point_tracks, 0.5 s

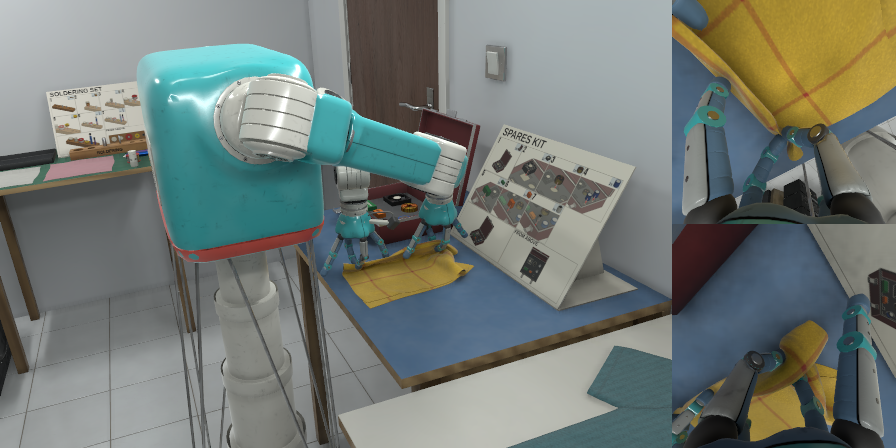R 232 50 1398, 3 85 53, 47 46 -75, 0, tips 0 -5 123, 84 0 118, 0 7 123, -81 0 120. L 47 90 1349, 6 93 37, 45 31 -84, 0, tips 0 6 120, 76 0 122, 0 -5 119, -82 0 119. Base. Camera 620, -7 -92 -37
0: (437.8, 199.9, 1.335)
1: (432.1, 242.3, 1.406)
2: (437.1, 246.5, 1.391)
3: (0.000, -0.005, 0.123)
4: (0.084, 0.000, 0.118)
5: (0.000, 0.007, 0.123)
6: (-0.081, 0.000, 0.120)
10: (353.2, 213.5, 1.304)
11: (358.0, 264.7, 1.340)
12: (353.7, 261.5, 1.357)
13: (0.000, 0.006, 0.120)
14: (0.076, 0.000, 0.122)
15: (0.000, -0.005, 0.119)
16: (-0.082, 0.000, 0.119)
base: (0.000, 0.000, 0.000)

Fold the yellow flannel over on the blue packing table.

0: (438.0, 202.7, 1.336)
1: (429.9, 242.8, 1.415)
2: (439.5, 250.8, 1.387)
3: (0.000, -0.016, 0.124)
4: (0.096, 0.000, 0.109)
5: (0.000, 0.016, 0.123)
6: (-0.098, 0.000, 0.107)
10: (352.9, 215.5, 1.306)
11: (359.7, 268.1, 1.335)
12: (351.5, 261.9, 1.367)
13: (0.000, 0.016, 0.123)
14: (0.093, 0.000, 0.111)
15: (0.000, -0.016, 0.124)
16: (-0.097, 0.000, 0.108)
base: (0.000, 0.000, 0.001)
